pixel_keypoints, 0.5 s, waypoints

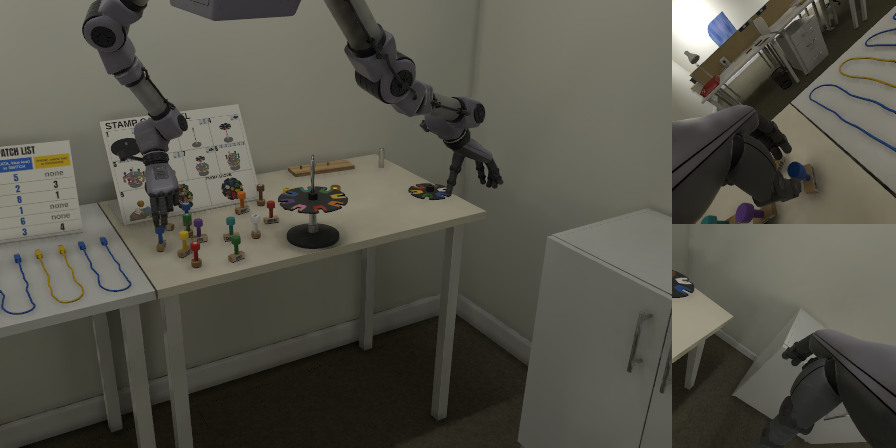R 329 -97 1744, -1 91 41, 87 -19 46, 96, tips 15 -12 123, 26 105 124, 5 106 125, -16 106 122, -40 102 103. L -456 -14 1796, -1 91 41, -35 -39 85, 34, tips 15 -22 125, 23 -71 126, 5 -72 126, -11 -40 66, -27 -38 59. Base. Camera 1608, 1 -91 -41

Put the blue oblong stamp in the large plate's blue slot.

R634372500 L318437504321497504324508504t500500500i500500500m500500500r500500500l500500500 B500500500
